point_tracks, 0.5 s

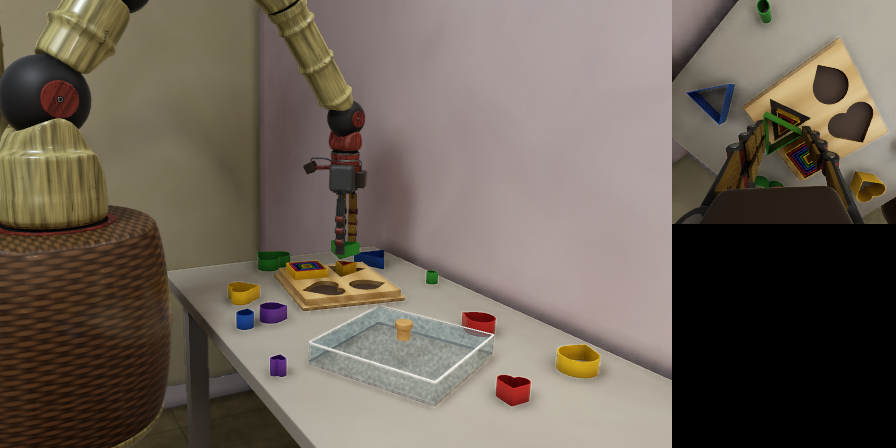R 17 40 1436, -2 97 23, -22 22 -95, 58. Base. Camera 446, 2 -97 -22
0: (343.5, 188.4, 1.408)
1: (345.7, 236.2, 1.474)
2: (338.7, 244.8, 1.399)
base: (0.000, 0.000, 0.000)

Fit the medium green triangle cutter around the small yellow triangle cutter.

0: (345.1, 192.0, 1.399)
1: (346.7, 240.3, 1.463)
2: (341.1, 248.7, 1.390)
